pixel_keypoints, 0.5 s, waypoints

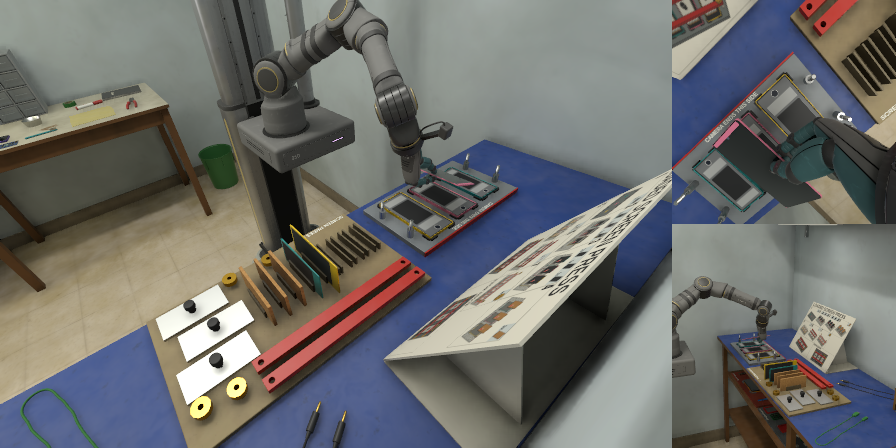R 221 -115 729, 74 -1 67, -32 87 37, 0, tips 12 34 104, 20 44 106, 5 45 105. Base. Camera 1288, -9 -76 -64

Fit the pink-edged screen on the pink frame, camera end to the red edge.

R570433548601430540597445543t501511496i498494498m500495498 B500500500
